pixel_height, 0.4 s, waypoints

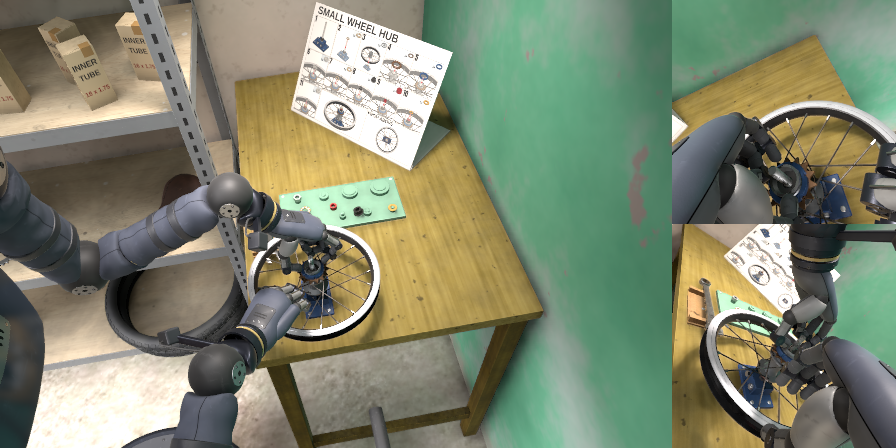R -149 782 434, 13 94 32, 36 -34 87, 40, tips 15 20 124, 21 75 125, 4 74 126, -12 75 122, -27 77 109. L -95 788 542, 5 98 -19, -94 -1 -34, 21, tips 17 -21 106, 17 -72 107, 6 -44 74, -10 -40 65, -22 -39 59. Base. Camera 897, -5 77 63, 100 6 0

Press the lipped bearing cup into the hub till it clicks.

R278318115500500500501t500499500i500500500m500500500r500499500l500500500 L311267109500500500494t500496500i501506500r500501501l500500500 B500500500
